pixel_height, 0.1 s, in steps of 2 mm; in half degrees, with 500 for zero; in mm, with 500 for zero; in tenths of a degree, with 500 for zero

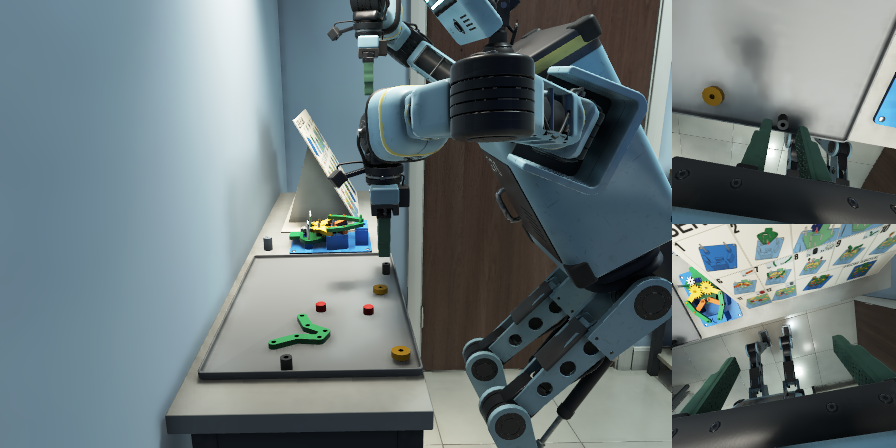R 79 36 1352, 0 100 0, 5 0 100, 110. L 79 305 936, 0 100 0, 4 0 100, 29. Base. Camera 1181, -1 27 96, 100 3 0

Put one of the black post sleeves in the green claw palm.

R367088573 L383249435500500500500 B500500500
